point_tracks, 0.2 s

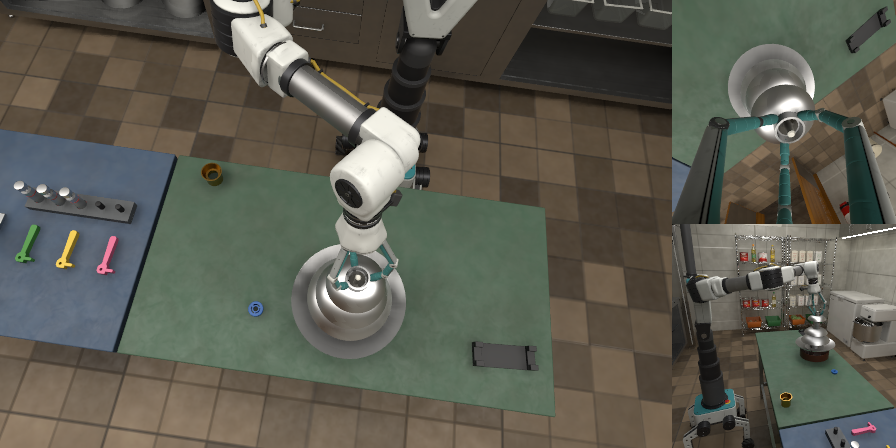R 42 95 800, 1 54 84, 25 81 -53, 40, tips 0 -17 198, 24 16 199, -28 18 199. Base. Camera 1105, 5 -35 -93
0: (359.0, 240.6, 0.699)
1: (352.1, 258.5, 0.815)
2: (360.6, 285.2, 0.784)
3: (0.000, -0.017, 0.198)
4: (0.024, 0.016, 0.199)
5: (-0.028, 0.018, 0.199)
base: (0.000, 0.000, 0.000)

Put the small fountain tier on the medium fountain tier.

0: (358.5, 242.4, 0.710)
1: (352.8, 263.0, 0.822)
2: (359.1, 282.8, 0.799)
3: (0.000, -0.003, 0.193)
4: (-0.008, 0.004, 0.188)
5: (0.005, 0.005, 0.188)
